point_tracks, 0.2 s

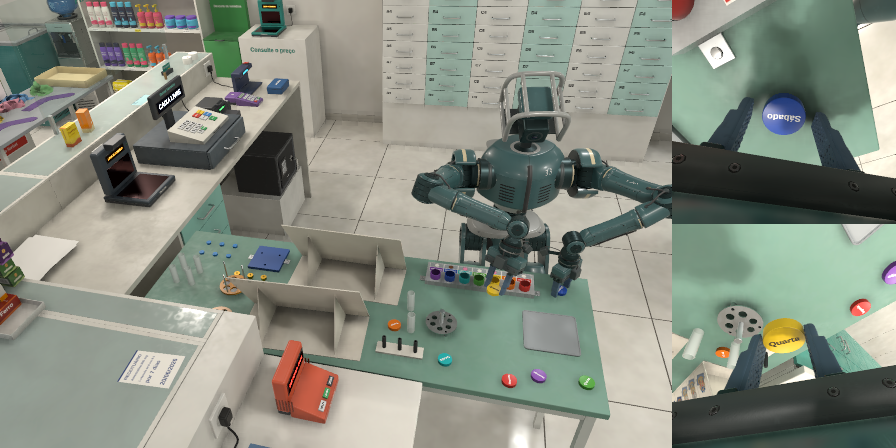R 499 198 1629, -22 90 36, 69 41 -60, 43. L 794 229 1835, 5 80 59, 79 -40 46, 64. Base. Camera 1335, -6 -80 -60
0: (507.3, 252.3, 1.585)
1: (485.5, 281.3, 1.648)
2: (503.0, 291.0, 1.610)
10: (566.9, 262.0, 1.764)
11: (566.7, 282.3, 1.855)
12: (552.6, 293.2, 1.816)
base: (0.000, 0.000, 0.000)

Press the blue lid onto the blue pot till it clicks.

0: (507.3, 252.3, 1.585)
1: (487.2, 282.3, 1.644)
2: (501.1, 290.1, 1.614)
10: (566.8, 261.8, 1.764)
11: (566.7, 282.2, 1.855)
12: (552.5, 293.0, 1.816)
